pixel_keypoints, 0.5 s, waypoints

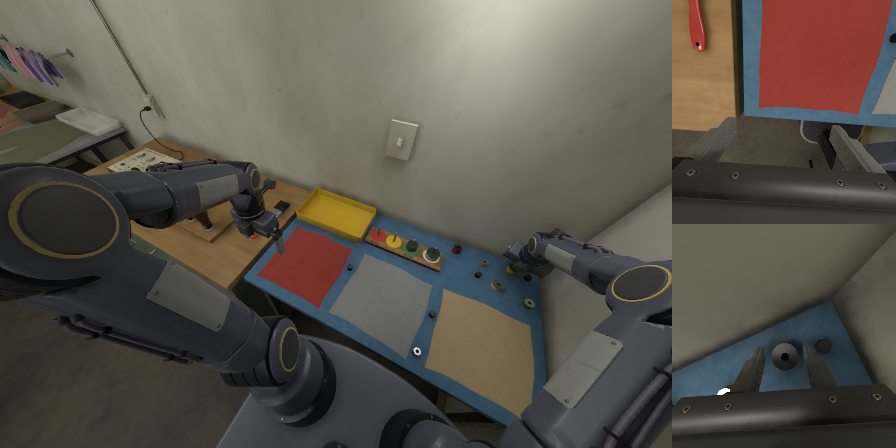R 610 142 759, 31 38 87, 67 56 -49, 44. L -204 50 638, 0 66 75, 88 35 -31, 110. Base. Camera 1541, 0 -66 -76

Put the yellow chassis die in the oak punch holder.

R690552520664555520686575514 L416481500446538500410512500 B500500500
